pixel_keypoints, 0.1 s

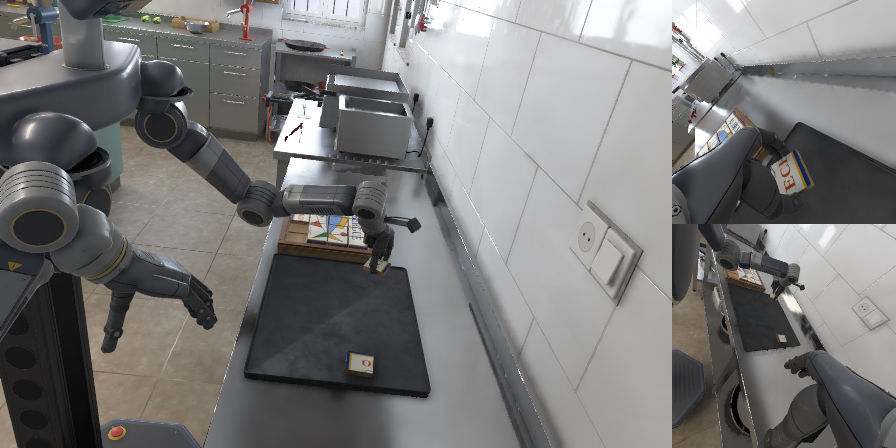R -235 135 648, -13 88 45, 75 -22 63, 96, tips 15 -12 123, 21 106 124, 4 106 125, -13 107 122, -28 104 102. L 107 98 1260, -13 89 44, -41 35 -84, 51, tips 15 -12 124, 24 -78 125, 6 -79 125, -10 -41 57, -22 -41 52. Base. Camera 715, 12 -88 -45

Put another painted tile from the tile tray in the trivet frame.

R317535500275676500361630500 L541485516526553522538543507t501485498i499508499m500508498r500499499l500500500 B500500500
